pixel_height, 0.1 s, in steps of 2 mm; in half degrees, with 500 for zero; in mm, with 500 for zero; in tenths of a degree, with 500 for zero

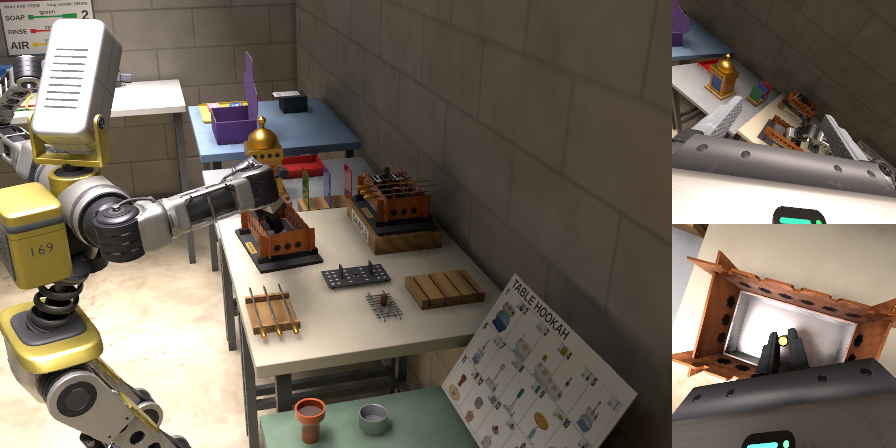R -165 800 1773, 29 89 36, 77 1 -64, 13. L -538 405 1764, 81 23 54, 58 -29 -76, 110. Base. Camera 1705, 0 41 91, 100 1 0

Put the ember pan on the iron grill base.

R276225452500500500521 L117080650 B500500500
